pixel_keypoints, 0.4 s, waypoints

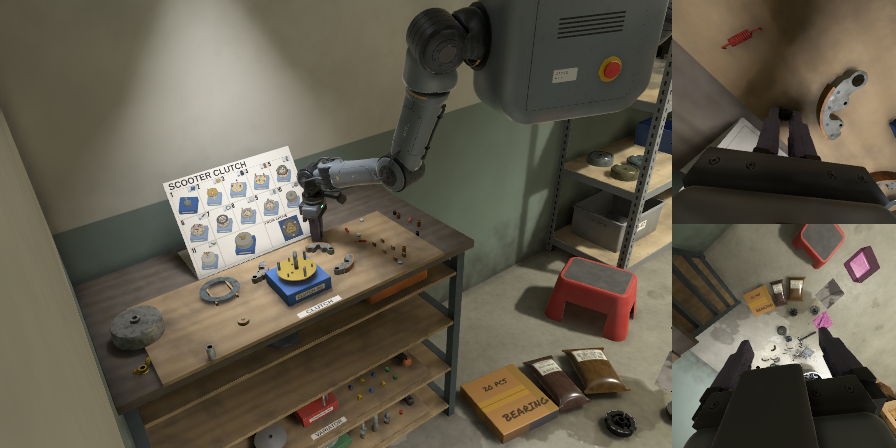R 850 -415 1664, 7 86 50, 98 -16 15, 94. L -60 36 1676, 7 86 50, -29 50 -82, 17. Base. Camera 899, -7 -86 -50

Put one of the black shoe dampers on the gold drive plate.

L477466500479519502482512498 B500500500
